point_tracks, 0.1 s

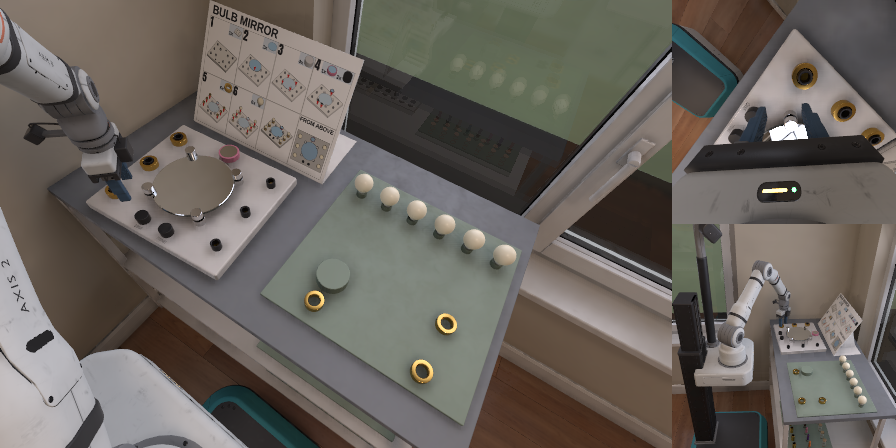R -445 -82 722, -10 55 83, -27 -81 51, 50. Base. Camera 671, 8 -56 -82
0: (96.7, 141.2, 0.623)
1: (122.9, 196.9, 0.704)
2: (124.3, 171.8, 0.740)
base: (0.000, 0.000, 0.000)

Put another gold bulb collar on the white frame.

0: (120.2, 152.5, 0.611)
1: (143.5, 209.2, 0.690)
2: (143.7, 181.0, 0.729)
